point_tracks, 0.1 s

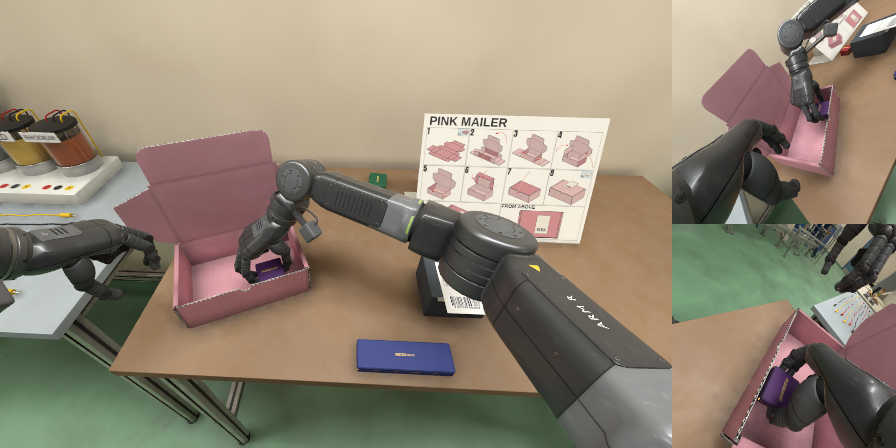R -140 100 601, 5 71 70, -94 28 -21, 50, tips 15 12 124, 24 77 126, 6 77 125, -10 42 56, -22 42 51. L -319 82 449, 7 63 77, -49 69 -52, 47, tips 15 -16 124, 24 -78 126, 6 -78 126, -10 -40 66, -22 -40 59. Base. Head 0 42. Camera 544, 0 -72 -69
0: (253.7, 231.2, 0.517)
1: (284.1, 265.5, 0.608)
2: (251.3, 276.0, 0.593)
3: (0.015, 0.012, 0.124)
4: (0.024, 0.077, 0.126)
5: (0.006, 0.077, 0.125)
6: (-0.010, 0.042, 0.056)
7: (-0.022, 0.042, 0.051)
10: (72.0, 228.2, 0.357)
11: (112.3, 293.0, 0.432)
12: (149.3, 259.2, 0.467)
13: (0.015, -0.016, 0.124)
14: (0.024, -0.078, 0.126)
15: (0.006, -0.078, 0.126)
16: (-0.010, -0.040, 0.066)
17: (-0.022, -0.040, 0.059)
base: (0.000, 0.000, 0.000)
head: (-0.001, 0.734)

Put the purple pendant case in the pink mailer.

0: (256.5, 240.5, 0.532)
1: (282.4, 273.6, 0.623)
2: (257.1, 281.8, 0.611)
3: (0.017, 0.035, 0.120)
4: (0.023, 0.065, 0.124)
5: (0.005, 0.065, 0.122)
6: (-0.010, 0.042, 0.057)
10: (71.5, 228.2, 0.357)
11: (112.1, 293.0, 0.432)
12: (149.0, 259.3, 0.467)
13: (0.015, -0.016, 0.125)
14: (0.023, -0.078, 0.126)
15: (0.007, -0.078, 0.126)
16: (-0.010, -0.040, 0.065)
17: (-0.021, -0.039, 0.059)
